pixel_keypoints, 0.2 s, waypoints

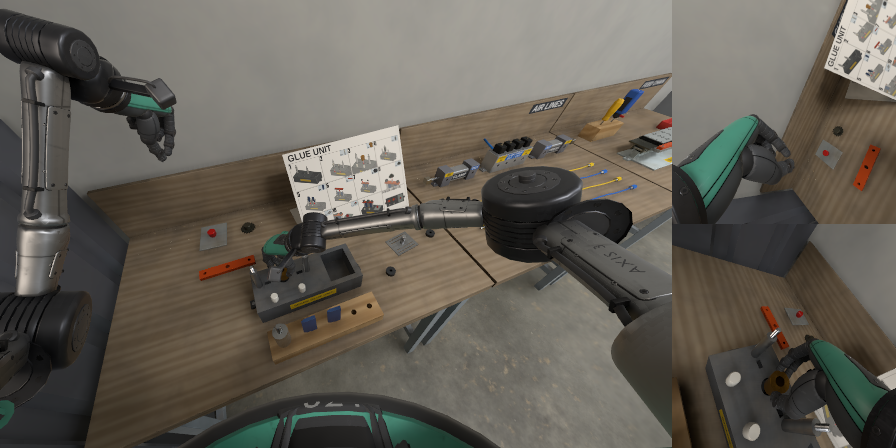R -143 118 644, -2 68 74, -86 -39 34, 26, tips 16 24 124, 24 67 126, 7 65 125, -10 43 56, -22 42 51. L -337 -141 479, -26 63 73, -10 73 -67, 0, tips 15 -38 124, 16 -56 125, 7 -43 75, -10 -40 66, -22 -39 60. Base. Head -2 47. Camera 658, 0 -68 -74

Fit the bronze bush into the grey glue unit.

R439522503450570506441561498t501514497i499490497m500495498r500500499l500500500 L310297500t500500500i500500501r500500500l500500500 B500500500
